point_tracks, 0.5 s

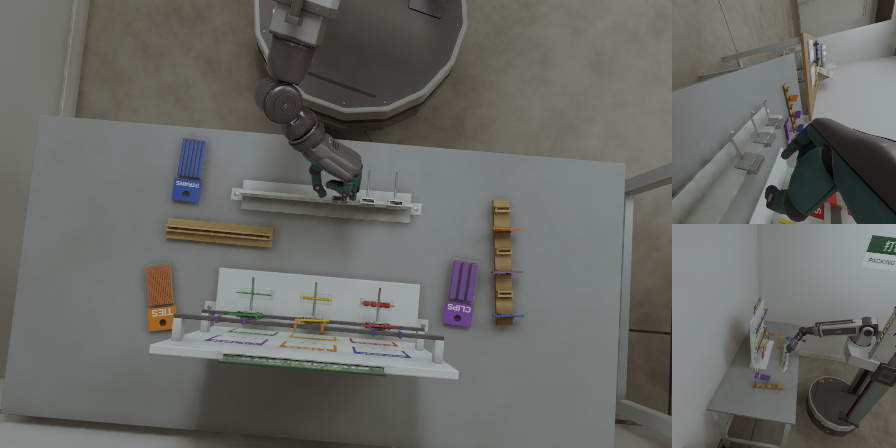R 4 -58 1236, -7 73 68, 100 10 0, 22, tips 15 19 122, 15 76 123, 6 36 87, -9 32 78, -18 32 70. Base. Camera 2066, 0 -10 -99
0: (341.7, 139.6, 1.155)
1: (325.8, 190.9, 1.236)
2: (348.1, 193.1, 1.236)
3: (0.015, 0.019, 0.122)
4: (0.015, 0.076, 0.123)
5: (0.006, 0.036, 0.087)
6: (-0.009, 0.032, 0.078)
7: (-0.018, 0.032, 0.070)
base: (0.000, 0.000, 0.000)

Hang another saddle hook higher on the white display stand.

0: (344.6, 140.3, 1.164)
1: (329.1, 191.3, 1.246)
2: (351.1, 193.2, 1.246)
3: (0.015, 0.020, 0.121)
5: (0.006, 0.037, 0.087)
6: (-0.008, 0.031, 0.078)
